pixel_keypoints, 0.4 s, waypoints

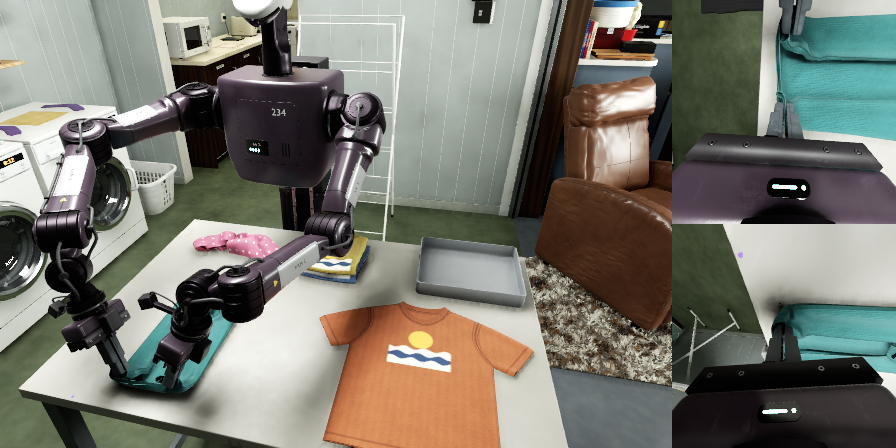R -424 280 848, 33 92 22, 24 -30 92, 3. L -313 294 823, -39 85 36, 23 -29 93, 4. Base. Camera 1513, -1 -86 -51

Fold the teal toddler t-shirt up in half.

R268595525282685499293677507 L361620527341695502336700507 B500500500
